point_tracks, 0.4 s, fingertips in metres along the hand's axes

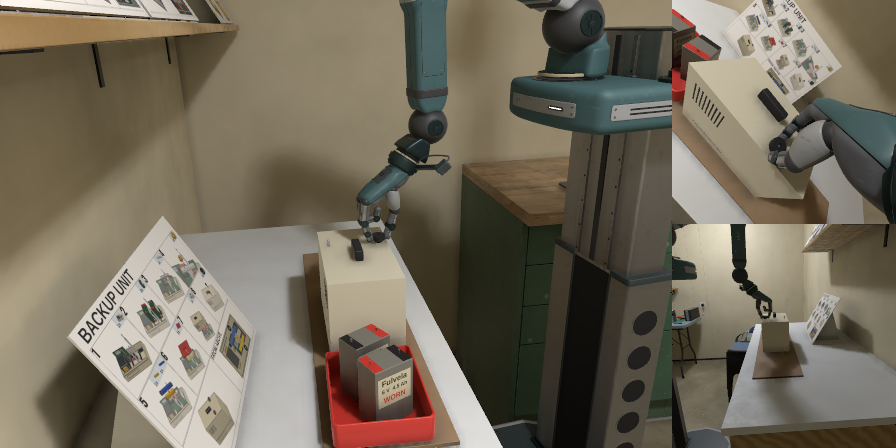R 86 20 1095, 4 93 37, -95 15 -26, 9, tips 16 30 124, 16 64 126, 7 45 70. Camera 587, -5 -94 -35
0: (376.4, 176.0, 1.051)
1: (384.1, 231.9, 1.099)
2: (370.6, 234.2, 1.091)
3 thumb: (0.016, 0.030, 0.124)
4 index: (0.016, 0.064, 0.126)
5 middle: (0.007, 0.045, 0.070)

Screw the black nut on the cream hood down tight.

0: (376.3, 175.8, 1.051)
1: (385.7, 231.5, 1.100)
2: (368.9, 234.3, 1.091)
3 thumb: (0.009, 0.026, 0.124)
4 index: (0.021, 0.068, 0.126)
5 middle: (0.007, 0.045, 0.069)
